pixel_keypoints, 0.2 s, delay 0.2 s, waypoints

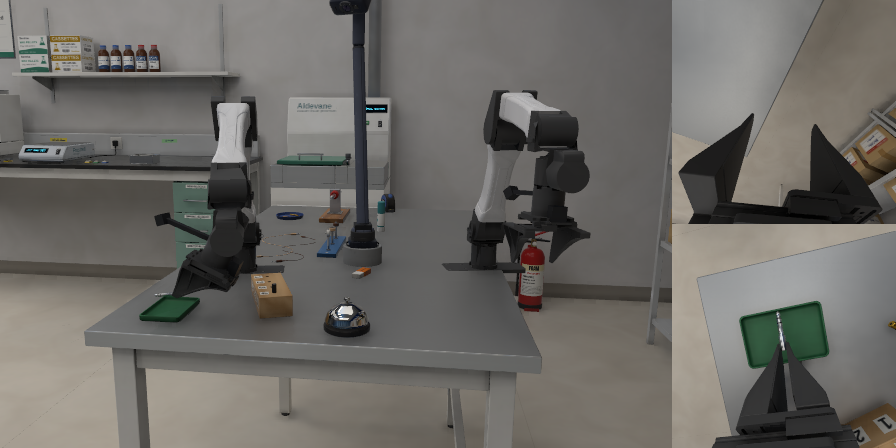R -309 131 1193, -42 87 25, 14 -21 97, 8. L 382 64 1188, -3 98 18, 99 1 11, 75. Camera 404, 0 -98 -19

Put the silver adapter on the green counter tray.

R364532506341616506346610501 L700456500
